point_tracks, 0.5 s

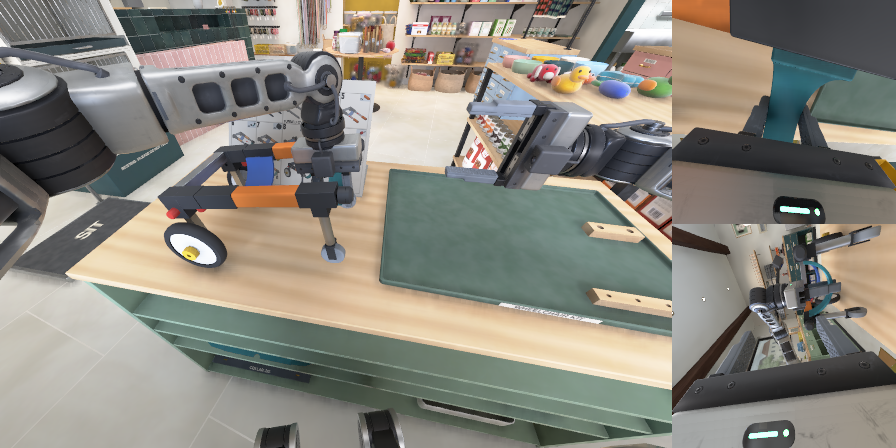R 190 -119 340, -98 -12 14, 1 73 69, 86. L 0 -48 457, 14 74 66, 97 2 -23, 40. Base. Head -7 43. Camera 405, 0 -73 -69
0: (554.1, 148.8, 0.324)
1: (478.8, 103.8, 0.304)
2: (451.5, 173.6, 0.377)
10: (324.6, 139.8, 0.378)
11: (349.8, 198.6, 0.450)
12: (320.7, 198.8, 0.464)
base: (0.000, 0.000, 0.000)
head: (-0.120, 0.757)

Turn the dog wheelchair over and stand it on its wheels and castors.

0: (553.9, 148.8, 0.323)
1: (478.6, 103.8, 0.304)
2: (451.3, 173.6, 0.376)
10: (337.3, 162.0, 0.402)
11: (348.3, 215.4, 0.480)
12: (325.1, 212.5, 0.487)
